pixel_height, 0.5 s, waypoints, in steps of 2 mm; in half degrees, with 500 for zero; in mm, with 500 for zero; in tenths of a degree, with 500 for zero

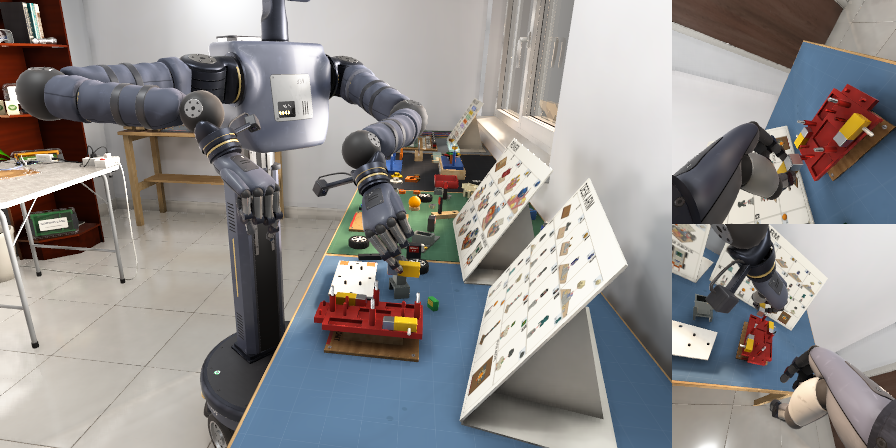R -132 273 748, 0 100 0, 83 0 -55, 16, tips 15 25 124, 15 69 126, 6 44 74, -10 40 66, -22 39 59. L 108 329 734, 48 87 -10, 20 0 98, 5, tips 15 -33 124, 15 -61 125, 7 -45 63, -10 -42 56, -22 -42 51. Base. Camera 1216, 0 33 94, 100 0 0

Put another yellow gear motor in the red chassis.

R260229472500500500501t500500500i500500500m500500500l500500500 L395291415500501500495t504468485i506531484m500501500r500501501l501501501
